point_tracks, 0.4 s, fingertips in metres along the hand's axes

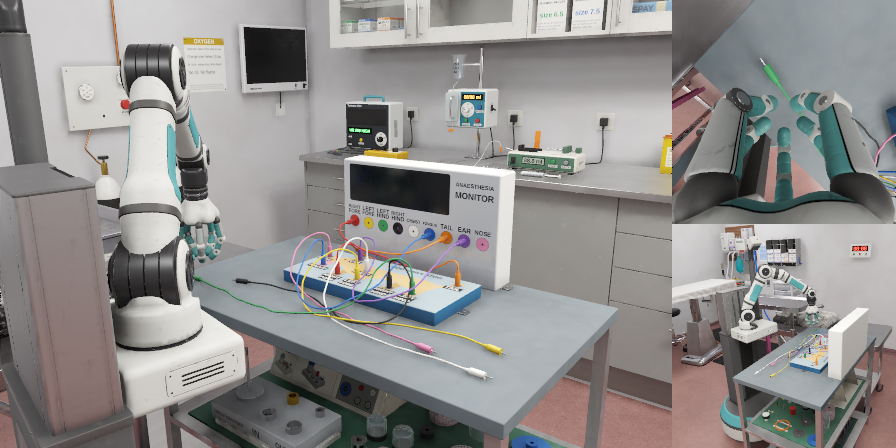R -345 77 1513, 2 95 31, 76 18 -62, 34, tips 0 -25 147, 24 -8 146, 15 20 147, -15 20 147, -24 -8 146. Base. Camera 537, -2 -97 -26
0: (196.4, 208.0, 1.476)
1: (194.2, 250.7, 1.529)
2: (207.3, 255.2, 1.496)
3 thumb: (0.000, -0.025, 0.147)
4 index: (0.024, -0.008, 0.146)
5 middle: (0.015, 0.020, 0.147)
6 ring: (-0.015, 0.020, 0.147)
7 little: (-0.024, -0.008, 0.146)
base: (0.000, 0.000, 0.000)

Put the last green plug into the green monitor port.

0: (190.2, 217.4, 1.493)
1: (187.9, 260.0, 1.543)
2: (200.2, 264.4, 1.508)
3 thumb: (0.000, -0.025, 0.146)
5 middle: (0.015, 0.021, 0.147)
6 ring: (-0.014, 0.020, 0.146)
7 little: (-0.023, -0.007, 0.146)
